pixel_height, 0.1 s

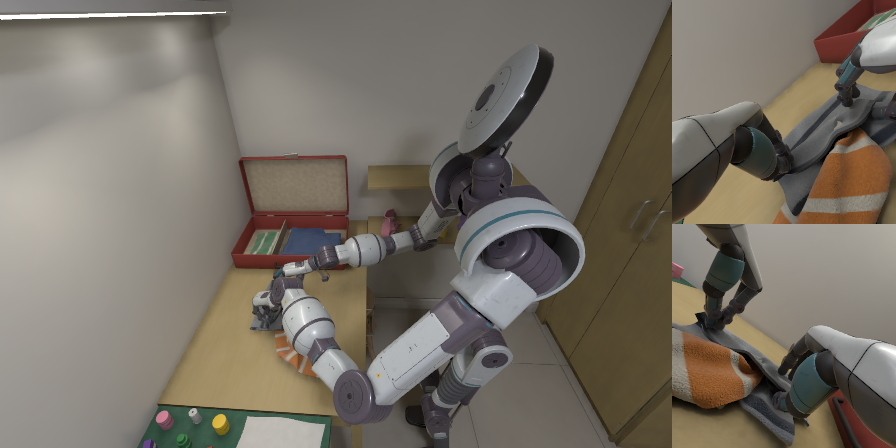R -286 1011 1009, -47 88 -2, -88 -47 -5, 31, tips 21 32 153, 30 83 155, 6 84 154. L -327 998 838, -7 100 2, 94 8 -34, 0, tips 18 -50 153, 30 -57 153, 5 -66 155. Base. Camera 1056, -3 56 83, 100 6 0

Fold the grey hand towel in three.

R283286044500500500501t500500501 L268315057t506471488i498514493m501510495 B500500500
